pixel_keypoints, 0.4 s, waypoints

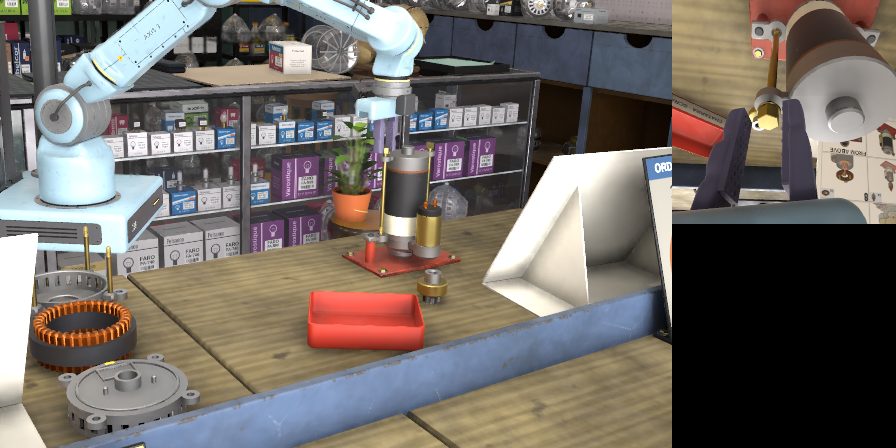R 96 -145 1510, -4 96 29, 65 -20 73, 24. Base. Camera 527, 3 -96 -29

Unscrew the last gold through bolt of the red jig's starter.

R554282497542383499558379496 B500500500
